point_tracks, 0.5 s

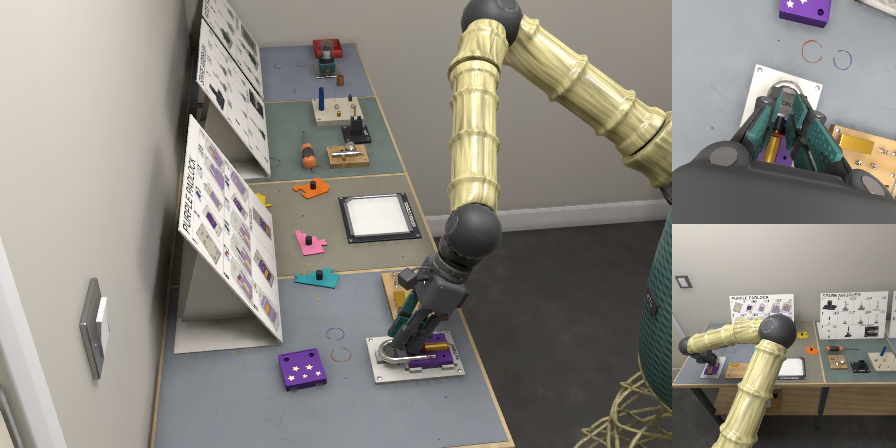R 121 192 1278, -41 78 47, -12 -55 82, 17. Base. Camera 930, -1 -83 -56
0: (438.9, 283.0, 1.221)
1: (407.7, 342.8, 1.262)
2: (403.5, 328.1, 1.293)
base: (0.000, 0.000, 0.000)

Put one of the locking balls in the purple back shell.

0: (439.2, 244.5, 1.265)
1: (408.7, 304.1, 1.303)
2: (404.1, 289.3, 1.337)
